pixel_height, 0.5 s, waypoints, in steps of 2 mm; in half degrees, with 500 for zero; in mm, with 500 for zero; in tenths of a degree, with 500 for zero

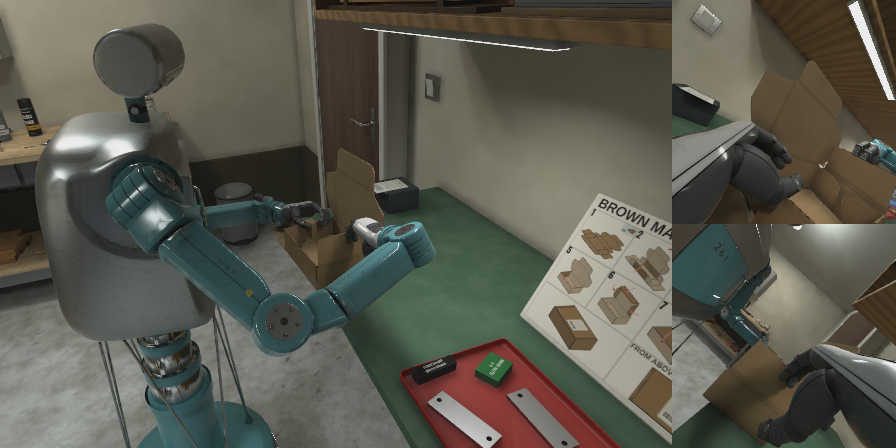R 24 527 882, -23 85 48, -36 -53 77, 60, tips 15 9 125, 21 84 125, 4 84 125. L -90 576 1126, 37 15 -92, -91 28 -32, 22, tips 21 -34 123, 21 -70 125, 6 -72 125. Base. Camera 1496, -2 46 89, 100 5 0

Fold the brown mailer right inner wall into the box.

R349243484485500492501t500499500m501501500 L313227455498499501509t494510501i500501500m498502500 B500500500
